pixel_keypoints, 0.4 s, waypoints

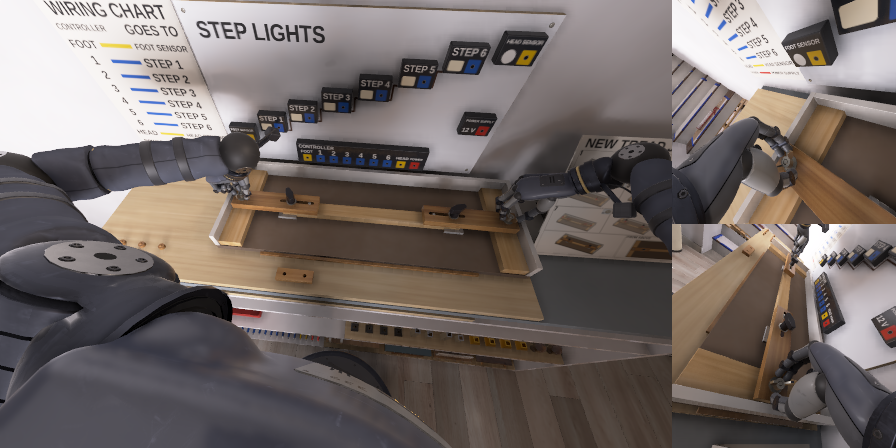R 442 -21 624, -1 56 83, -93 -30 19, 24, tips 15 25 124, 24 64 125, 6 65 125, -10 40 66, -21 39 59. L -257 -86 668, 0 56 83, 81 48 -32, 24, tips 15 -26 124, 24 -64 125, 6 -66 125, -10 -40 66, -21 -39 59. Base. Head 26 56. Camera 1469, 0 -56 -83

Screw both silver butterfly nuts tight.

R707437500681490501666483499t500505500i500493500m500499500r500500500l500500500 L388400500408456502400448497t500495500i500508500m500506500r500500500l500500500 B500500500 E499500
